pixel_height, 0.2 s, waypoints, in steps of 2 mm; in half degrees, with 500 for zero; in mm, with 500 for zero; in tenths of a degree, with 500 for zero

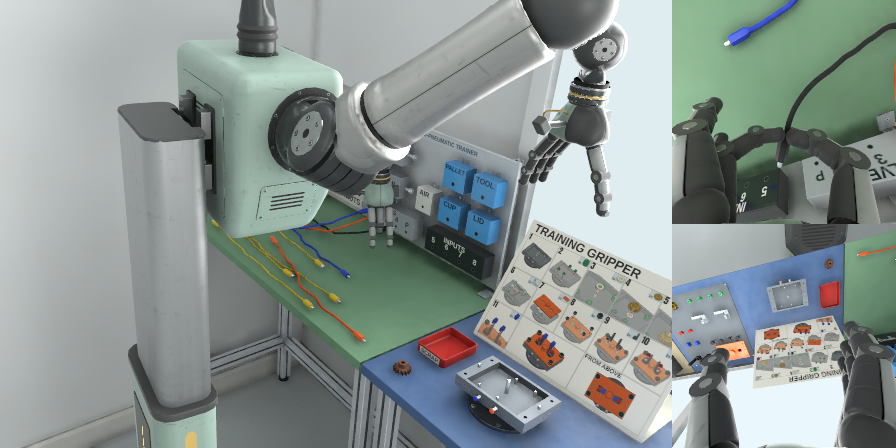R 406 370 976, 0 100 0, -49 0 87, 126, tips 0 -75 145, 23 74 147, 0 74 147, -23 74 147. L 161 746 1567, 7 100 -2, -5 3 100, 0, tips 0 12 129, 23 -76 146, 0 -6 131, -23 -76 146. Base. Camera 1707, 3 42 91, 100 -6 0

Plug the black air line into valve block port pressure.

R566189668500500500500t500500500i500500500m500500500 L381230478501474500499t500492496i500500500m500513492r500500500 B500500500
